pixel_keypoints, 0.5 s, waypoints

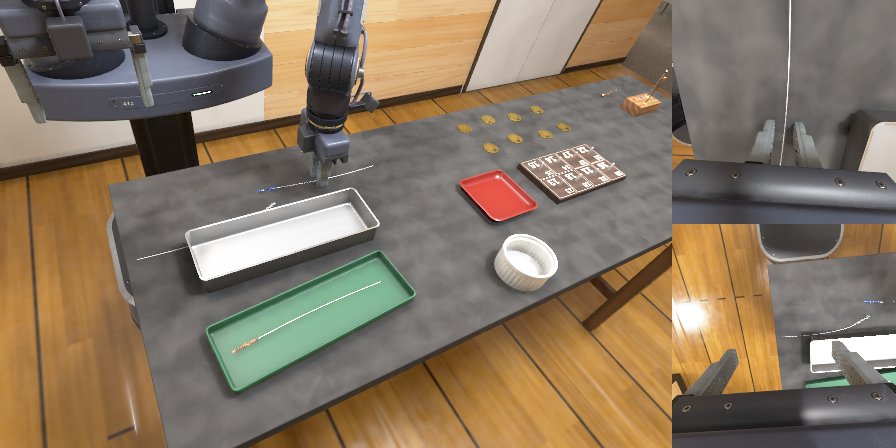R -297 -149 514, -12 66 74, 88 -27 38, 110. L -33 -93 806, -12 66 74, 42 71 -56, 22. Camera 551, 12 -66 -74

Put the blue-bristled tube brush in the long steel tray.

R223164500198330500315306500 L489350501486437502479419498
